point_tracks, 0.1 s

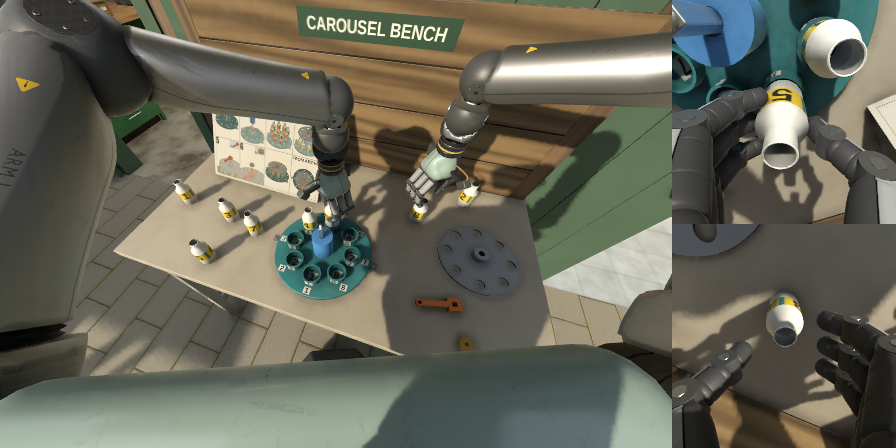R 260 -85 639, -1 58 81, -94 28 -21, 54, tips 0 -36 145, 23 35 146, 0 35 146, -23 34 146. L -9 -42 632, 1 59 81, -59 -65 48, 36, tips 0 26 145, 23 -22 146, 0 -28 147, -23 -20 146. Base. Camera 586, 0 -58 -81
0: (443.3, 158.9, 0.541)
1: (437.2, 190.0, 0.647)
2: (415.1, 196.4, 0.631)
3: (0.000, -0.036, 0.145)
4: (0.023, 0.035, 0.146)
5: (0.000, 0.035, 0.146)
6: (-0.023, 0.034, 0.146)
10: (330.5, 175.6, 0.535)
11: (326.0, 202.1, 0.645)
12: (337.6, 214.4, 0.618)
13: (0.000, 0.026, 0.145)
14: (0.023, -0.022, 0.146)
15: (0.000, -0.028, 0.147)
16: (-0.023, -0.020, 0.146)
base: (0.000, 0.000, 0.000)

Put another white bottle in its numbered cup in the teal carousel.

0: (443.2, 158.9, 0.541)
1: (437.2, 189.9, 0.647)
2: (415.0, 196.4, 0.631)
5: (0.000, 0.036, 0.146)
6: (-0.023, 0.035, 0.146)
10: (330.5, 178.1, 0.542)
11: (327.6, 205.5, 0.648)
12: (335.9, 214.4, 0.629)
13: (0.000, 0.019, 0.144)
14: (0.023, -0.019, 0.145)
15: (0.000, -0.018, 0.145)
